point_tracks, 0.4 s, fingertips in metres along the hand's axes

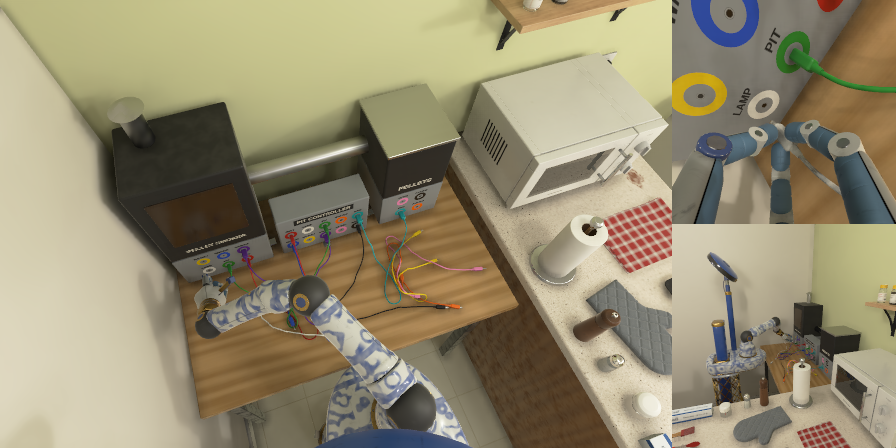R -404 196 1359, -26 -29 92, 23 91 36, 9, tips 0 -15 147, 12 2 146, -10 2 145. Base. Camera 1335, -1 -49 -87
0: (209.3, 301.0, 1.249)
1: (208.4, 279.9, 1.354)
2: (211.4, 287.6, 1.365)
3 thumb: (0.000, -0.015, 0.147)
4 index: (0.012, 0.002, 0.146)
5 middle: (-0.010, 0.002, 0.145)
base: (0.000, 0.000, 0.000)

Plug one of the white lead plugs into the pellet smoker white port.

0: (209.1, 300.5, 1.252)
1: (209.3, 280.3, 1.359)
2: (211.3, 285.6, 1.366)
4 index: (-0.004, 0.001, 0.139)
5 middle: (0.007, 0.000, 0.136)
